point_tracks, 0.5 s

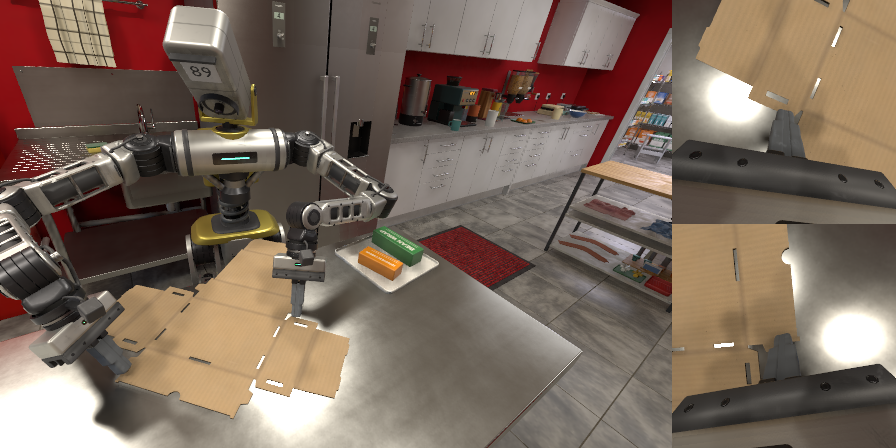R -372 244 540, 36 83 42, -13 49 -86, 0. L -86 190 687, -8 100 5, -100 -8 0, 0. Base. Camera 1495, 8 -87 -49
0: (69.6, 315.1, 0.490)
1: (123.6, 359.4, 0.549)
2: (115.2, 369.6, 0.531)
10: (300.0, 255.5, 0.681)
11: (291.2, 309.1, 0.687)
12: (300.2, 309.9, 0.687)
base: (0.000, 0.000, 0.000)

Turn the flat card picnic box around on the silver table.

0: (114.2, 333.2, 0.473)
1: (166.3, 377.0, 0.530)
2: (159.0, 388.1, 0.513)
10: (294.7, 233.4, 0.755)
11: (286.9, 281.1, 0.768)
12: (295.1, 281.8, 0.768)
